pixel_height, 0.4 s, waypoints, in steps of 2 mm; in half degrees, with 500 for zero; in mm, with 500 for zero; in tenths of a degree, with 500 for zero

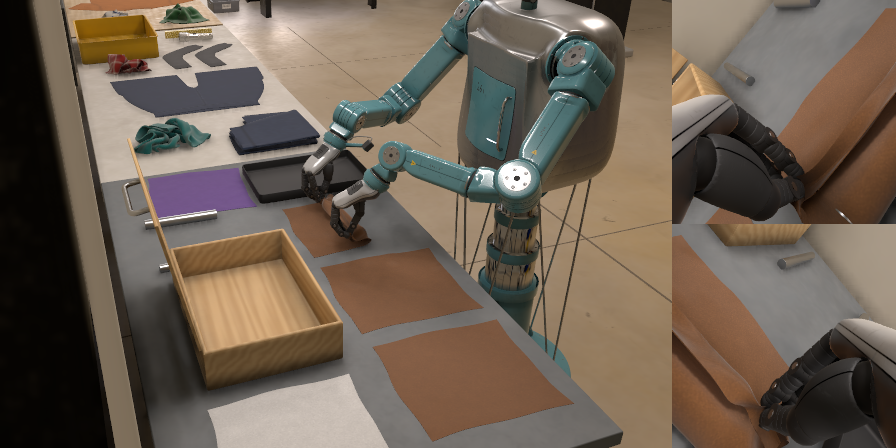R -48 846 1676, -2 100 -1, -84 -2 -54, 0, tips 15 37 125, 22 50 126, 5 49 126. L 26 848 1495, -2 100 0, 99 2 15, 0, tips 15 -42 123, 21 -54 125, 4 -50 123. Base. Camera 1736, 0 48 87, 100 0 0

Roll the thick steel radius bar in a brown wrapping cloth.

R314197443500500500500t505538480i496475487m500487493 L343233442t505470484i498522489m501507497
